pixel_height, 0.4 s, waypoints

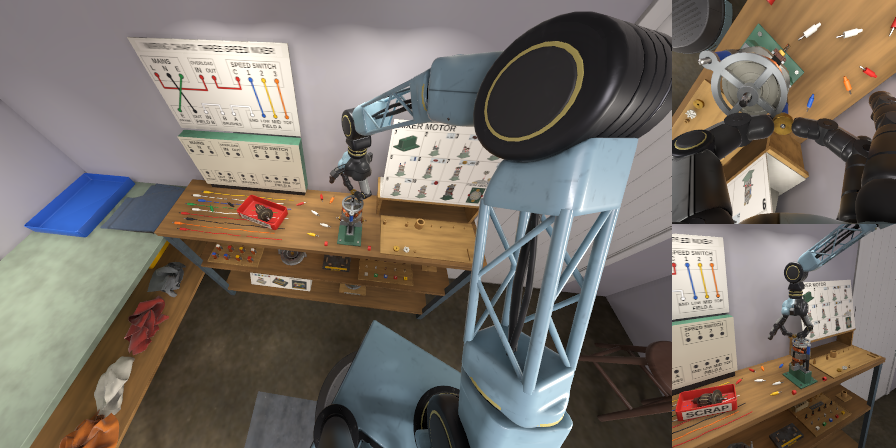R 64 620 593, 0 100 -1, -56 0 83, 18, tips 0 -23 157, 30 103 172, 0 18 159, -30 105 172. Camera 806, 0 81 58, 100 0 0

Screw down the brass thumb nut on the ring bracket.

R352192186500507500498t500501500i500504498m500499501r500502499
